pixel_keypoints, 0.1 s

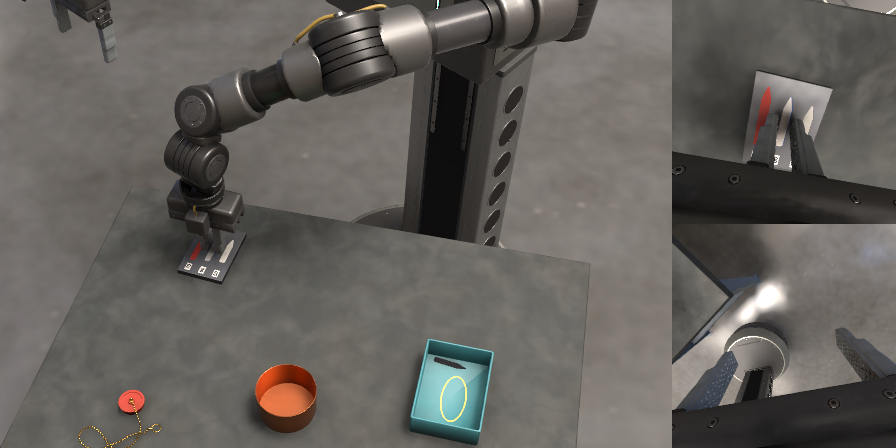R -418 -310 1680, 0 66 75, -74 -50 44, 110. L -203 32 1649, 2 62 78, 95 23 -20, 16. Camera 1275, 0 -67 -75

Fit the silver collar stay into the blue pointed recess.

R238139500 L369455502388531501368523501
